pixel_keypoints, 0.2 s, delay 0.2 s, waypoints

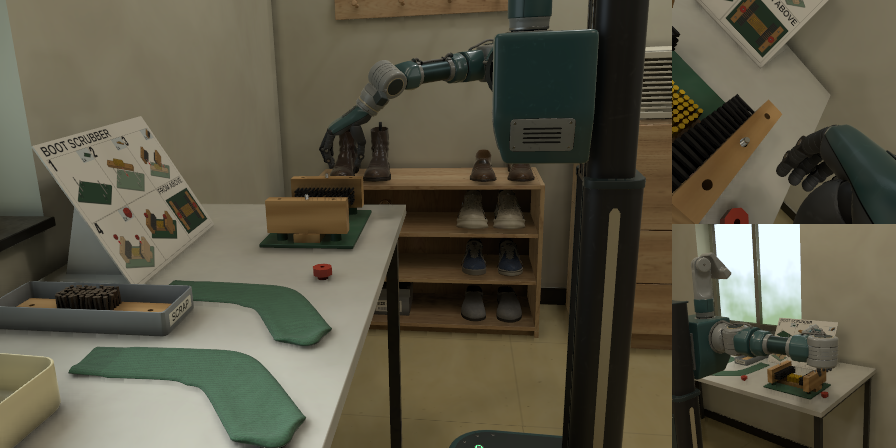R 20 -151 1582, 2 93 36, -100 1 4, 47, tips 15 16 124, 21 78 125, 4 78 125, -12 79 122, -28 80 109. Base. Camera 1176, -5 -96 -27

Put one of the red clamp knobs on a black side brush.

R509371525523442513500442523t500500500i500500500m500500500r500501500l500500500 B500500500
